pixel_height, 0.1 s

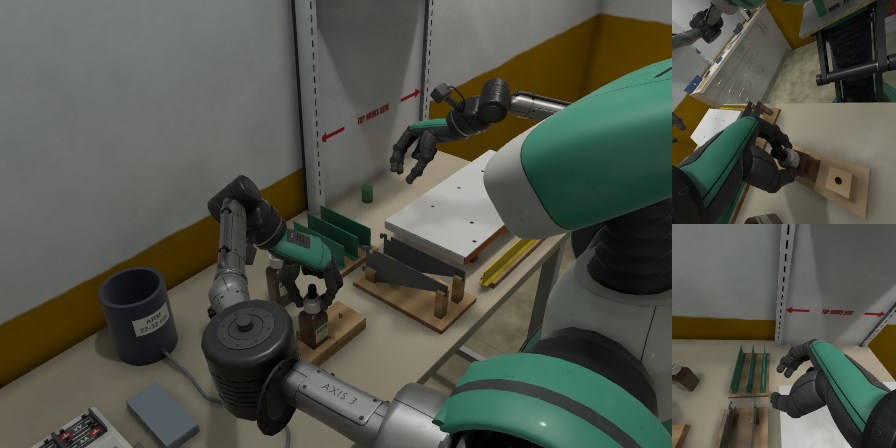R 118 559 1009, -45 87 -21, -44 0 90, 30, tips 15 24 125, 24 69 125, 7 69 125, -10 40 66, -21 39 59. L -59 651 742, 1 100 1, -100 1 -6, 23, tips 14 -27 124, 24 -66 126, 7 -65 125, -10 -43 56, -22 -42 51. Base. Camera 767, -2 56 83, 100 3 0

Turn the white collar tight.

R404171208500500500501t500500500i500501501m500500500r500500500l499500500 L311300115499524501485t501492498i499505498m500503499r500500500l501501500 B500500500
